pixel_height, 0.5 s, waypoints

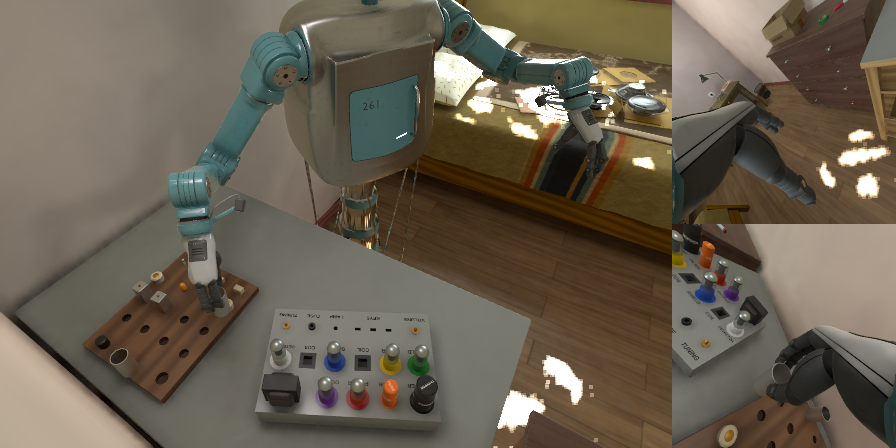R -263 647 465, 0 100 -1, 11 -1 -99, 30, tips 15 24 125, 24 68 126, 6 70 125. L 614 611 851, 0 100 0, -47 0 88, 96, tips 15 12 123, 21 -106 124, 4 -106 125. Base. Camera 816, -2 70 72, 100 3 0

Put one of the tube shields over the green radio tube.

R268315200500480499485t501504499i499497499m500499499 L572160205 B500500500
